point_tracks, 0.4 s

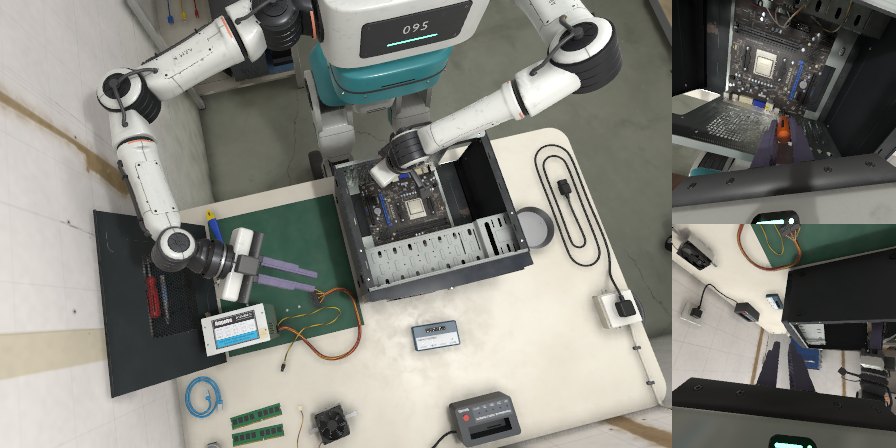R -55 113 777, 84 27 47, 19 -96 22, 16. L 131 -127 1001, -4 6 100, -78 63 -6, 20. Base. Camera 1802, -1 -22 -97
0: (250.5, 266.8, 0.720)
1: (305.5, 288.8, 0.773)
2: (309.1, 271.1, 0.781)
10: (395.0, 163.5, 0.881)
11: (380.1, 178.3, 0.999)
12: (392.2, 168.6, 1.002)
base: (0.000, 0.000, 0.000)

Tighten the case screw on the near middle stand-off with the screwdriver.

0: (250.4, 266.8, 0.720)
1: (305.4, 288.8, 0.773)
2: (309.0, 271.1, 0.781)
10: (395.3, 163.8, 0.882)
11: (386.0, 177.6, 1.001)
12: (386.7, 169.9, 1.002)
